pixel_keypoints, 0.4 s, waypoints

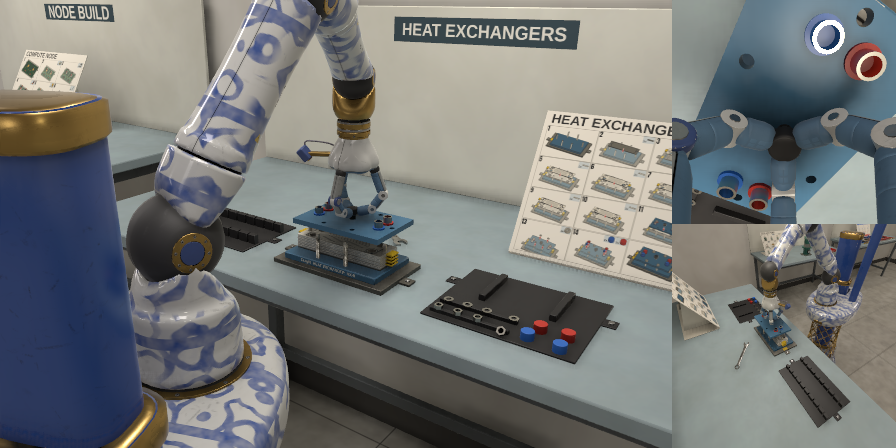R 32 -17 1151, 0 93 36, 60 -29 75, 15, tips 0 -16 132, 14 8 132, -13 7 132. Base. Camera 496, -1 -94 -35

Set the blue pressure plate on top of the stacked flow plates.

R510396507507491511513487502t500511492i483490487m516491487 B500500500
